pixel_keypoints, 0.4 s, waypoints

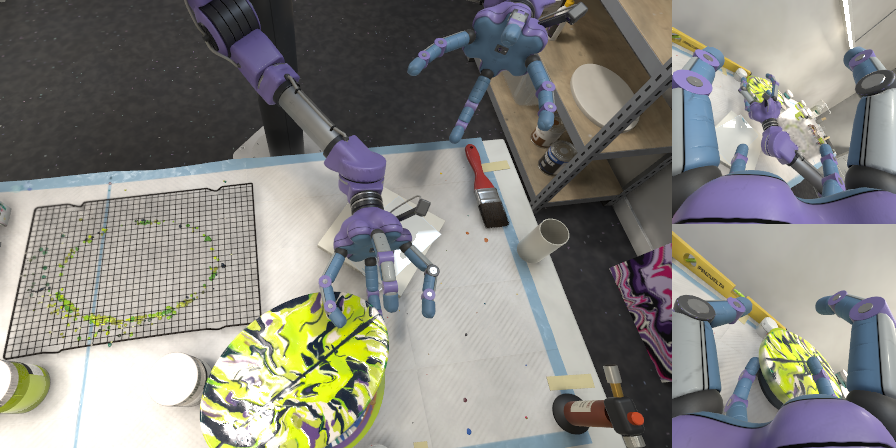R 77 142 622, 10 89 -44, -99 8 -6, 122, tips 0 -71 179, 70 0 179, 0 70 179, -71 0 179. L 229 -209 619, -46 81 -37, 4 -39 -92, 195, tips 0 110 179, 110 0 179, 0 -110 179, -110 0 179. Camera 1521, 2 -44 -90

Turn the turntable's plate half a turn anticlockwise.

R558547468600663468508648489t500500500i500500500m500500500r500501500 L664233500672219500619365500m500500500r500500500
